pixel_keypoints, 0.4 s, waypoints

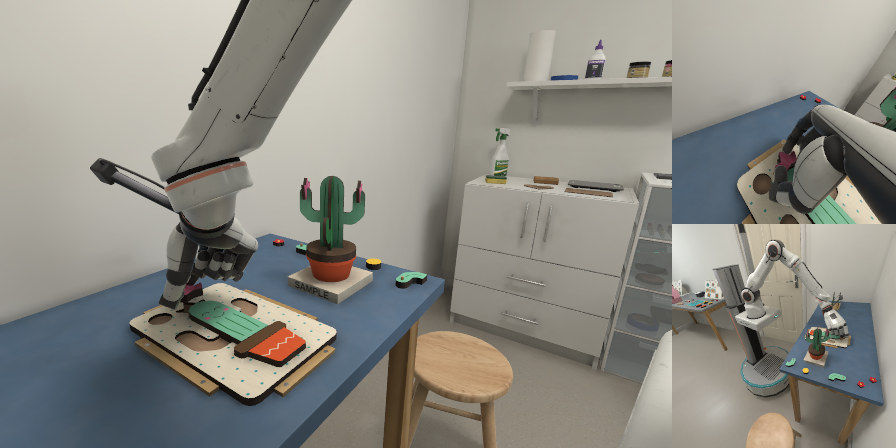R -247 112 599, -40 86 33, 10 -32 94, 14, tips 24 41 155, 25 88 157, 9 64 90, -14 61 80, -31 59 73. Base. Camera 319, 2 -96 -28

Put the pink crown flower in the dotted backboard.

R370509501347607512353597490t500504498i500496498m500500501r500500499l501500500 B500500500
